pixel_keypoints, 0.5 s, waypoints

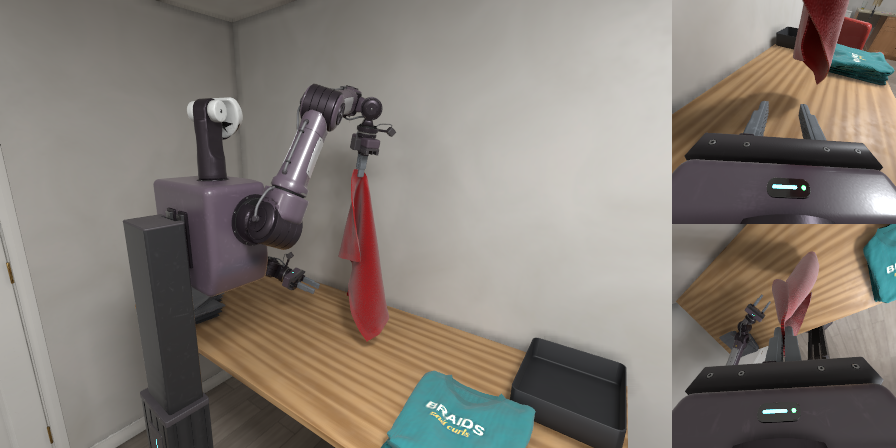R 80 -171 1167, -15 92 38, 42 40 -82, 3. L -90 263 1431, 90 37 -23, -33 23 -92, 44. Base. Camera 779, 0 -97 -24

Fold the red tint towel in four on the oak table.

R529370501521422497523424504 L452576500 B500500500
